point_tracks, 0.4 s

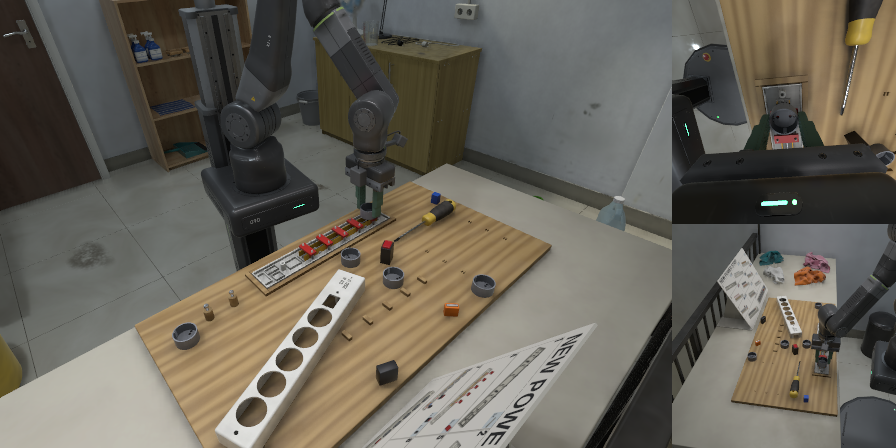R 77 -39 911, 3 81 58, 65 42 -63, 40. Base. Camera 556, -3 -82 -58
0: (368.7, 159.9, 0.842)
1: (358.9, 201.4, 0.930)
2: (377.0, 211.5, 0.893)
base: (0.000, 0.000, 0.000)

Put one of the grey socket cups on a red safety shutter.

0: (368.7, 160.2, 0.842)
1: (356.7, 200.5, 0.935)
2: (379.2, 213.2, 0.888)
